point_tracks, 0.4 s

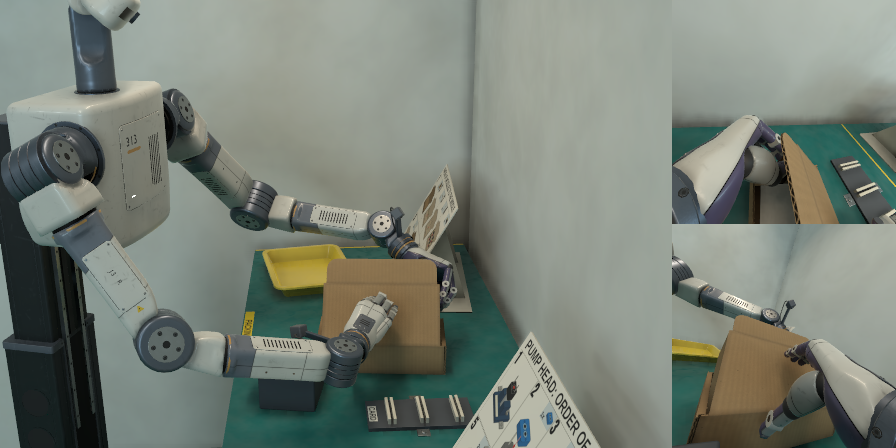R 57 209 1737, 8 29 95, 45 -87 23, 96, tips 15 -13 123, 21 106 124, 4 106 125, -13 107 122, -28 104 102. L 219 164 1807, 2 82 -57, -100 0 -4, 0, tips 16 -39 124, 21 -50 126, 5 -52 125, -13 -53 121, -28 -49 109. Base. Camera 846, -2 -95 -31
0: (360.2, 313.7, 1.623)
1: (350.5, 350.1, 1.724)
2: (375.3, 299.6, 1.750)
3: (0.015, -0.013, 0.123)
4: (0.021, 0.106, 0.124)
5: (0.004, 0.106, 0.125)
6: (-0.013, 0.107, 0.122)
7: (-0.028, 0.104, 0.102)
10: (432.9, 252.5, 1.876)
11: (433.0, 299.8, 1.807)
12: (442.3, 299.8, 1.808)
13: (0.016, -0.039, 0.124)
14: (0.021, -0.050, 0.126)
15: (0.005, -0.052, 0.125)
16: (-0.013, -0.053, 0.121)
17: (-0.028, -0.049, 0.109)
base: (0.000, 0.000, 0.000)

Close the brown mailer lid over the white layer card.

0: (360.3, 317.8, 1.637)
1: (350.9, 353.9, 1.738)
2: (375.5, 303.9, 1.765)
3: (0.015, -0.012, 0.123)
10: (432.6, 253.9, 1.876)
11: (432.4, 301.2, 1.807)
12: (441.8, 301.3, 1.808)
13: (0.018, -0.064, 0.112)
14: (0.019, -0.028, 0.114)
15: (0.005, -0.046, 0.122)
16: (-0.012, -0.052, 0.120)
